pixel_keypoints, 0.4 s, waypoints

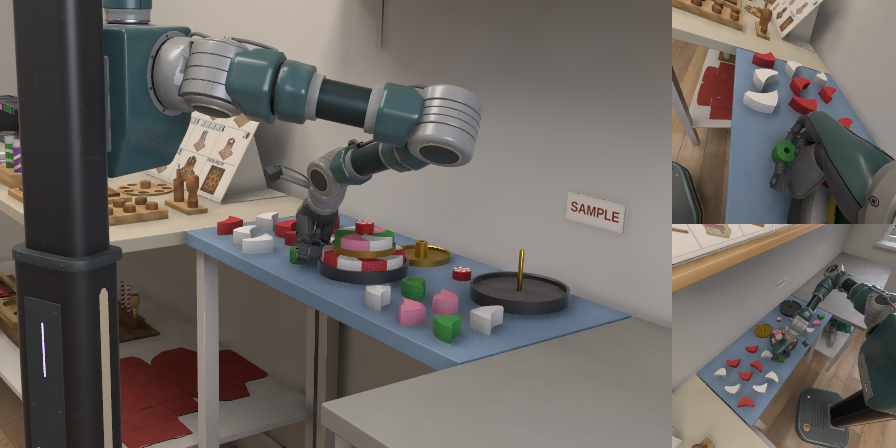R -71 64 1788, -23 95 23, -8 -25 96, 14, tips 17 26 107, 17 67 108, 6 43 65, -10 41 58, -22 41 53. Base. Camera 1307, 3 -97 -24

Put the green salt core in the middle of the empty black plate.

R477441497463534500462531492t500507497i502491496m500501498r499501498l500500499 B500500500
